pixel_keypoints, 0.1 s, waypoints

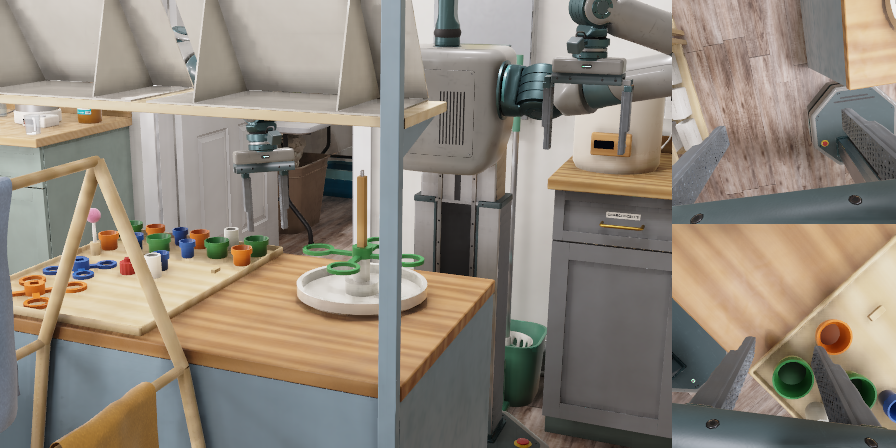R -152 1 2069, 5 99 13, -97 8 -24, 64. L 474 -151 1784, 0 97 26, -91 -10 40, 128. Base. Camera 618, 0 -97 -26

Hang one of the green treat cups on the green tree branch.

R416423510436499517400503517 L749288500707377500785386500 B500499500
